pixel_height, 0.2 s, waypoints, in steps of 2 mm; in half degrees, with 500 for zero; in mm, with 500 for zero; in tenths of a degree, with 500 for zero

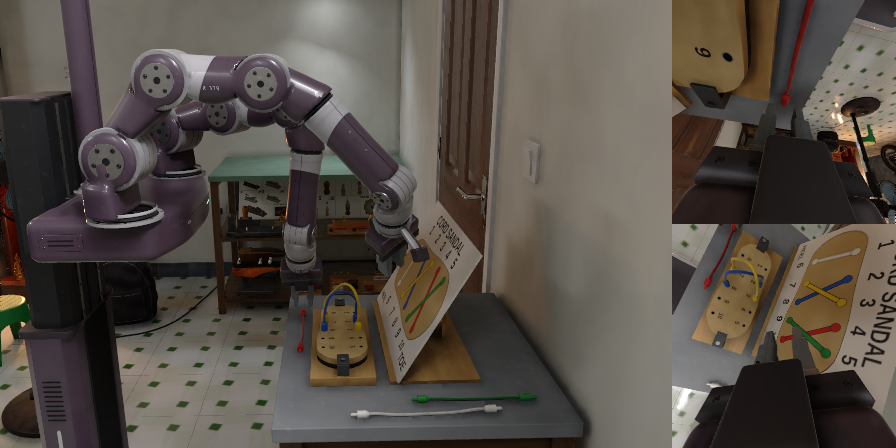R 105 406 1131, 5 82 57, 76 -40 51, 24. L -87 584 1377, -1 91 42, -100 0 -3, 24. Base. Camera 1433, 0 27 96, 100 1 0

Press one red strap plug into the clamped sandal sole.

R390263514 L302299425 B500500500
